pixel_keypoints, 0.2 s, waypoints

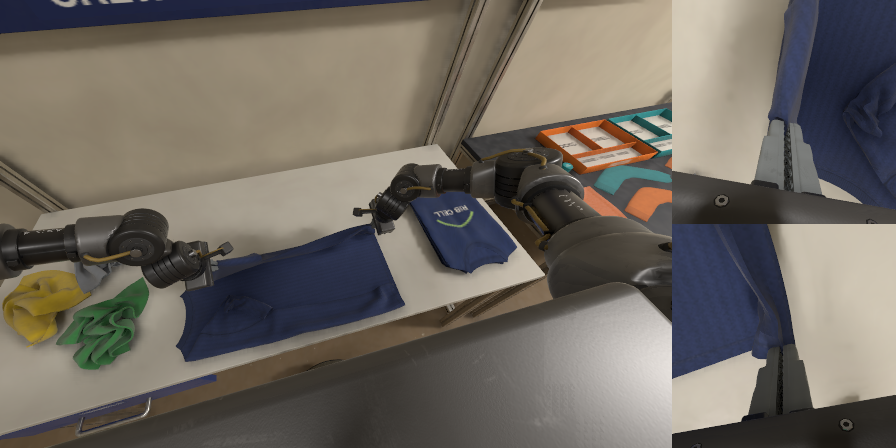R 137 2 866, -9 28 96, -25 -94 25, 2. L -346 119 679, -11 19 98, 24 96 -16, 3. Base. Head -14 54. Camera 1603, 0 -58 -81

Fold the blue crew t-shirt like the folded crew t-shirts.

R545481504537500505536496502 L357560500377566501376557499 B495500500
